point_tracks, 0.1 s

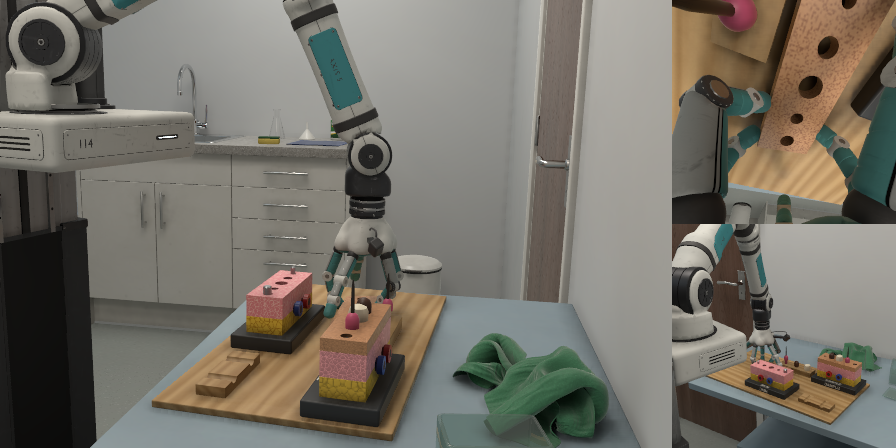R 48 133 1203, -2 98 19, -67 -16 72, 111, tips 0 -31 143, 112 -36 129, 24 33 149, -69 95 129, -32 -9 145. Camera 1170, 2 -98 -19
0: (365.4, 231.9, 1.180)
1: (391.3, 310.4, 1.156)
2: (337.3, 292.3, 1.250)
3: (0.000, -0.031, 0.143)
4: (0.112, -0.036, 0.129)
5: (0.024, 0.033, 0.149)
6: (-0.069, 0.095, 0.129)
7: (-0.032, -0.009, 0.145)

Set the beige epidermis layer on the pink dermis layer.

0: (364.4, 212.6, 1.173)
1: (386.4, 290.3, 1.152)
2: (340.5, 275.5, 1.239)
3: (0.000, -0.020, 0.138)
4: (0.111, -0.036, 0.129)
5: (0.014, 0.016, 0.142)
6: (-0.069, 0.095, 0.130)
7: (-0.025, -0.006, 0.143)
